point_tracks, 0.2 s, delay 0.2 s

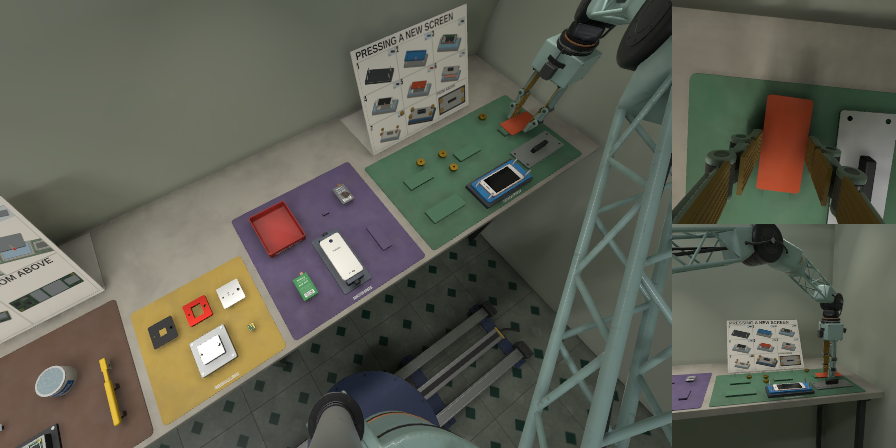R 619 -352 983, 0 46 89, 50 77 -40, 57. Base. Camera 742, 0 -46 -89
0: (544.8, 85.2, 0.877)
1: (513.4, 109.7, 0.998)
2: (530.9, 124.2, 0.968)
base: (0.000, 0.000, 0.000)

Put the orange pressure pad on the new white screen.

0: (554.6, 73.1, 0.831)
1: (521.5, 101.1, 0.951)
2: (538.1, 114.4, 0.924)
